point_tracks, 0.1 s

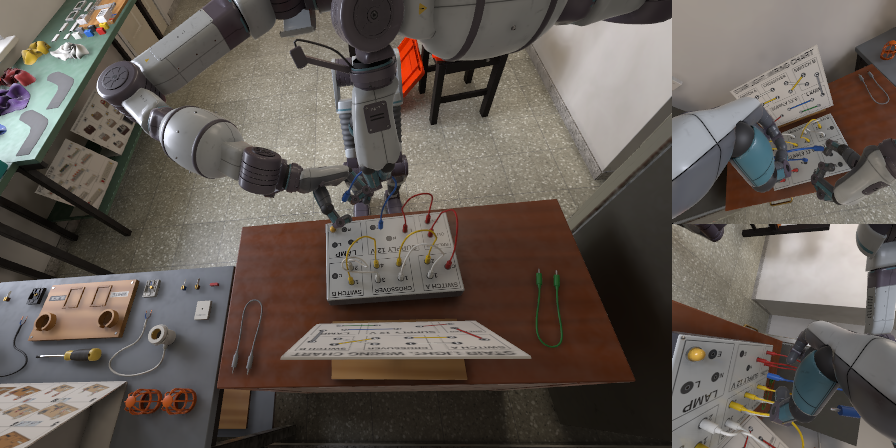R 59 -26 742, 67 73 10, 68 -67 30, 28, tips 24 25 133, 24 92 135, 9 54 93. L 65 -101 582, 10 26 96, -23 -93 27, 0, tips 24 -49 134, 28 -65 136, 9 -56 79. Base. Camera 799, -16 -48 -86
0: (325.8, 174.4, 0.730)
1: (353.0, 218.6, 0.735)
2: (366.2, 205.4, 0.749)
3: (0.024, 0.025, 0.133)
4: (0.024, 0.092, 0.135)
5: (0.009, 0.054, 0.093)
10: (370.6, 135.2, 0.467)
11: (368.4, 164.4, 0.585)
12: (371.1, 173.9, 0.580)
13: (0.024, -0.049, 0.134)
14: (0.028, -0.065, 0.136)
15: (0.009, -0.056, 0.079)
base: (0.000, 0.000, 0.000)

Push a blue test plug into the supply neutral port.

0: (327.2, 175.1, 0.731)
1: (354.3, 219.3, 0.736)
2: (367.6, 206.0, 0.750)
3: (0.025, 0.025, 0.134)
10: (370.6, 135.2, 0.467)
11: (368.4, 164.4, 0.585)
12: (371.2, 173.8, 0.580)
13: (0.026, -0.065, 0.124)
14: (0.031, -0.049, 0.125)
